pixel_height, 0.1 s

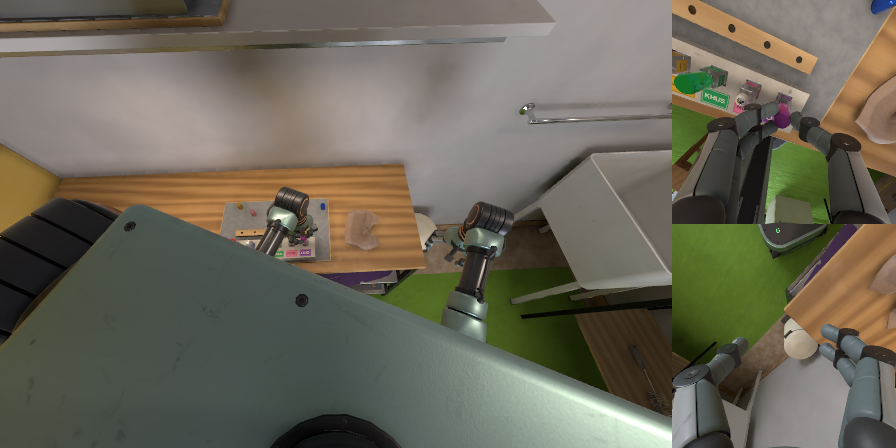R 342 702 234, 0 100 0, -76 0 65, 80, tips 0 -49 146, 12 48 146, -12 48 146. L -114 760 314, 0 100 0, 92 0 38, 11, tips 0 15 146, 12 -14 147, -12 -14 147. Base. Head 22 64. Camera 865, 0 90 43, 100 0 0

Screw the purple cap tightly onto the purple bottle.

R444252163500500500501t500500500i500500500m500500500 L302236105500559500489t500492496i500506497m500506497 B500500500 E500500
